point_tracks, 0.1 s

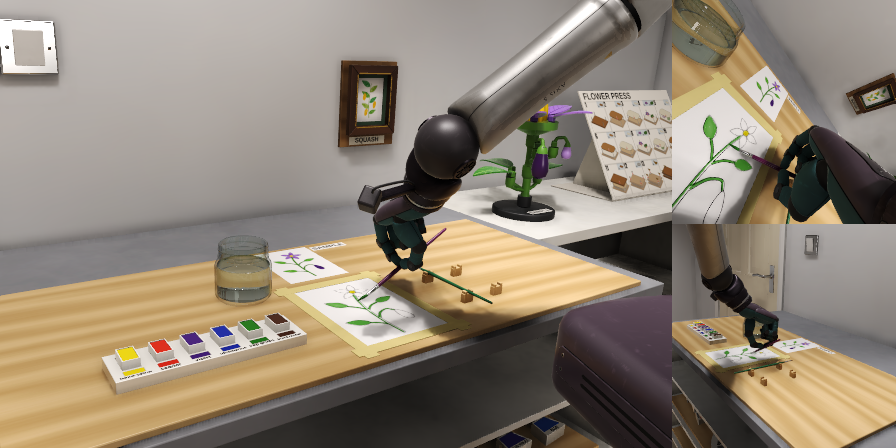R 100 64 897, 19 88 43, -51 -28 81, 0, tips 17 37 106, 19 53 109, 7 44 65, -10 42 58, -21 40 53. Base. Camera 359, 4 -96 -28
0: (390.4, 193.0, 0.845)
1: (406.6, 268.9, 0.888)
2: (398.5, 264.3, 0.905)
3: (0.017, 0.037, 0.106)
4: (0.019, 0.053, 0.109)
5: (0.007, 0.044, 0.065)
6: (-0.010, 0.042, 0.058)
7: (-0.021, 0.040, 0.053)
base: (0.000, 0.000, 0.000)

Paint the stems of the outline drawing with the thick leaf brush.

0: (394.4, 195.0, 0.834)
1: (410.8, 271.9, 0.877)
2: (402.3, 267.1, 0.893)
3: (0.018, 0.040, 0.105)
4: (0.020, 0.049, 0.106)
5: (0.006, 0.044, 0.065)
6: (-0.011, 0.043, 0.057)
7: (-0.020, 0.040, 0.054)
